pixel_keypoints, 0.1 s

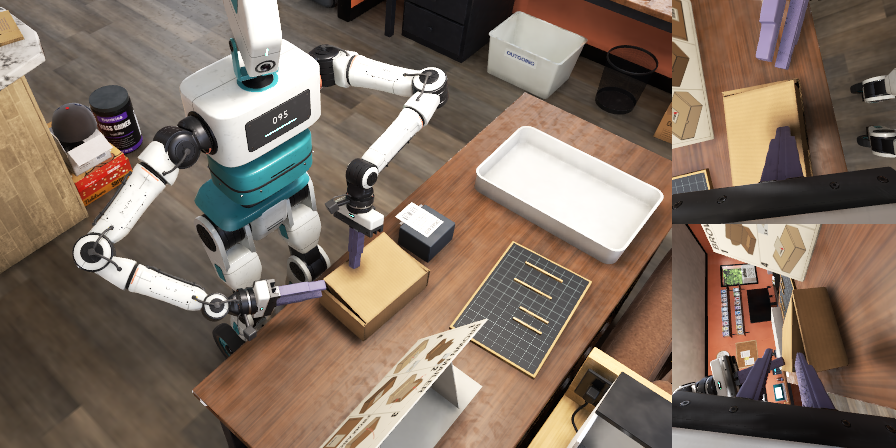R -44 163 1557, 94 -13 33, -23 47 85, 38. L 48 99 1613, -5 84 53, -69 -42 59, 0. Base. Camera 1408, 0 -65 -76

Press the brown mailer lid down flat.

R435608500484589500479602500 L520503509514558509519563509 B500500500
